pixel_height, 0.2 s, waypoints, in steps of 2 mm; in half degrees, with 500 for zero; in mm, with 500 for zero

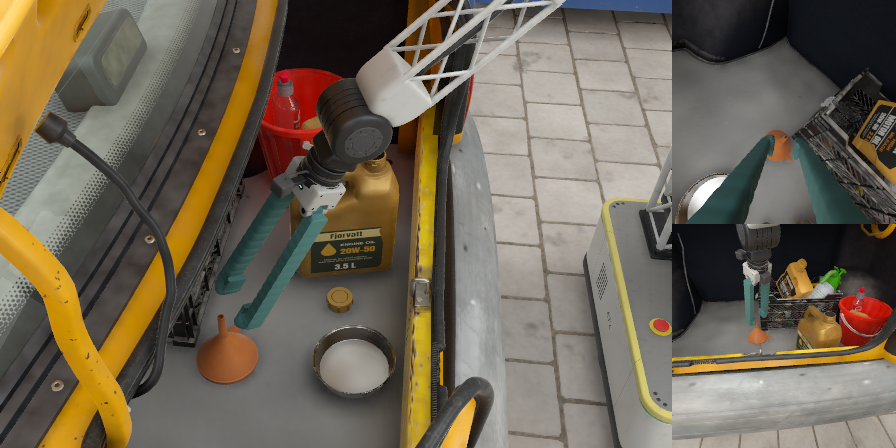R -162 995 833, -46 89 -5, -52 -23 83, 47. Camera 1587, 0 70 72, 100 0 0

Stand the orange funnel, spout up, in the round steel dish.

R237300294484532500487
